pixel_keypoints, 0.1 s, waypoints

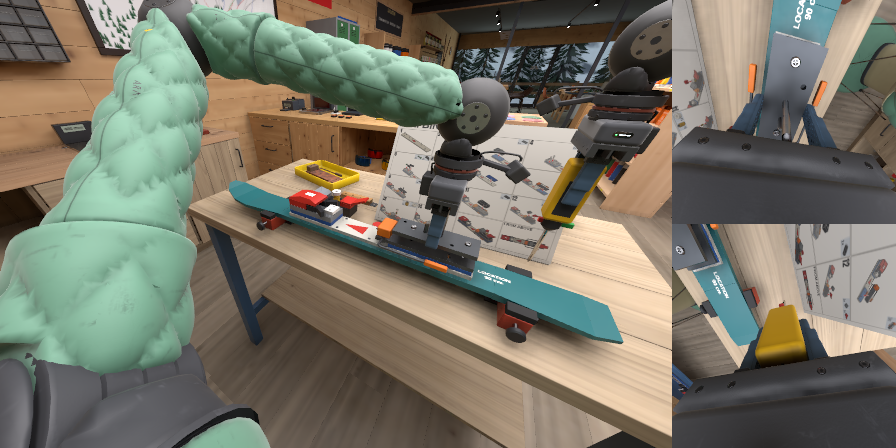R 415 -56 398, 0 84 55, 54 -46 70, 42. L 195 17 434, 1 83 55, -54 47 -70, 55. Base. Camera 1223, 0 -84 -55

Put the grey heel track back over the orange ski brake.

R776341497733460508728443491 L616427509594528515602503499 B500500500
